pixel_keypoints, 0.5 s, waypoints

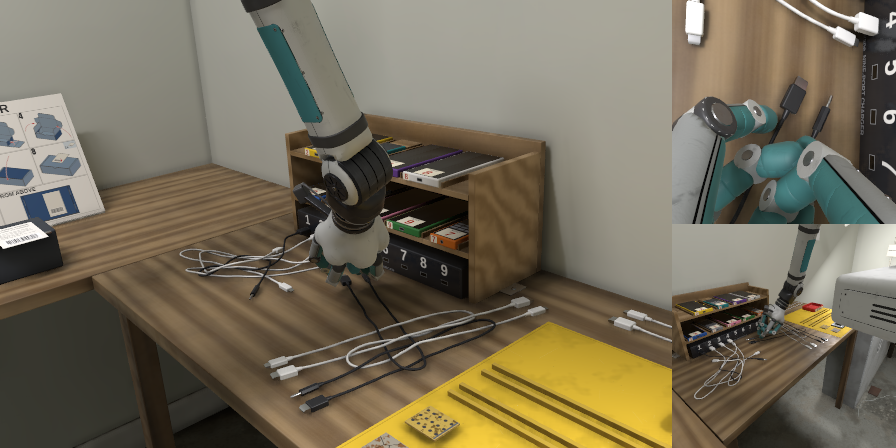R 21 75 1026, -2 56 83, 99 9 -4, 17, tips 0 -22 147, -21 7 90, 9 13 147, 12 2 116, 10 -9 114. Base. Camera 459, -7 -94 -34

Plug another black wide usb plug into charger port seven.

R515510509502571508522575508t500505498i501499503m499499500r499495496l502504496
